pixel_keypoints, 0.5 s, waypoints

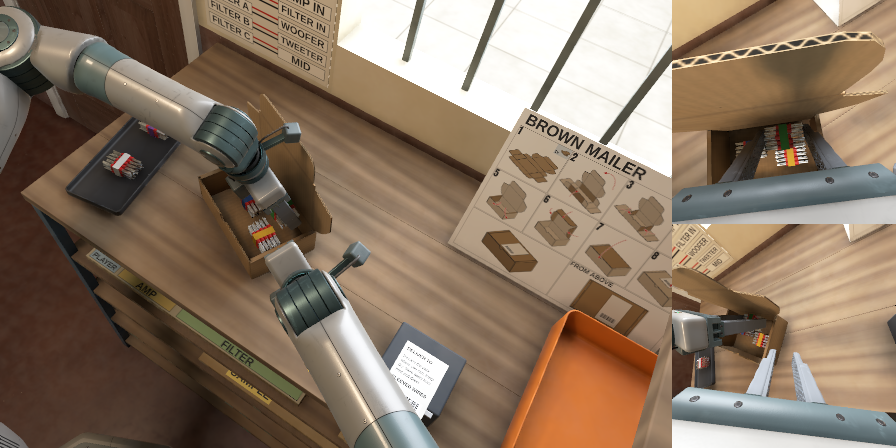R -66 82 861, -15 -5 99, 51 85 12, 30. L -99 -32 981, 22 35 91, 53 74 -42, 69. Base. Camera 888, 10 -55 -83

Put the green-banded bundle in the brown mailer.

R465591501451554501467592500 L428462554459520551440477545 B500500500
